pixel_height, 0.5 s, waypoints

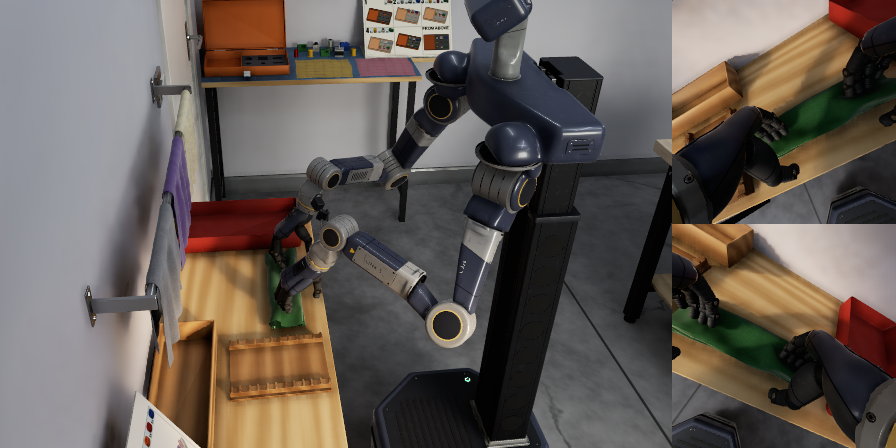R -90 1013 1400, 19 96 -19, -98 17 -11, 50, tips 15 14 125, 21 79 125, 4 79 125, -13 80 122, -28 82 109. L -66 1013 1254, 14 96 23, 98 -17 11, 50, tips 15 -14 124, 21 -79 126, 4 -79 125, -12 -80 122, -28 -82 109. Base. Camera 1057, 1 54 84, 100 -1 0

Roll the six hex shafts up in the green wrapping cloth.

R294259044500500500499t500500500i500500500m500500500r501499500l500500500 L297294048500500500501t500500500i500500500m500499500r500500500l500500500 B500500500
